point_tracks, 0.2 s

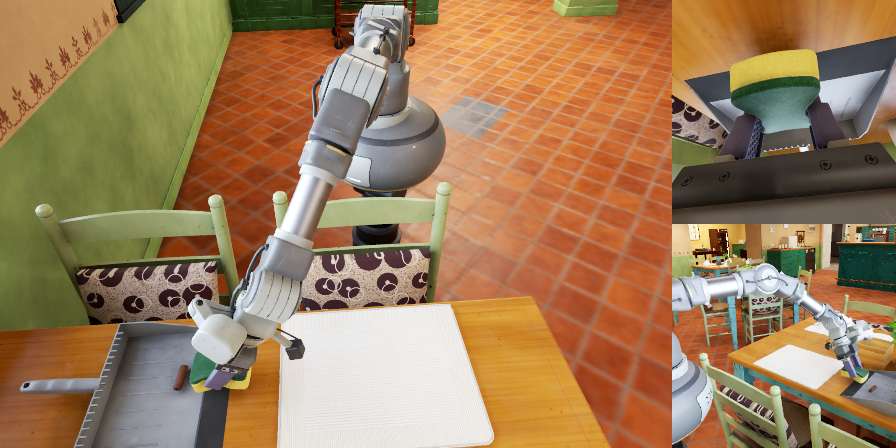R -205 247 728, -51 66 56, 5 67 -74, 47. Camera 726, -2 -74 -67
0: (243.4, 330.1, 0.661)
1: (219.6, 348.7, 0.753)
2: (213.6, 384.5, 0.703)

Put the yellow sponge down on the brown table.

0: (282.6, 316.6, 0.657)
1: (250.3, 342.4, 0.740)
2: (252.8, 376.6, 0.692)
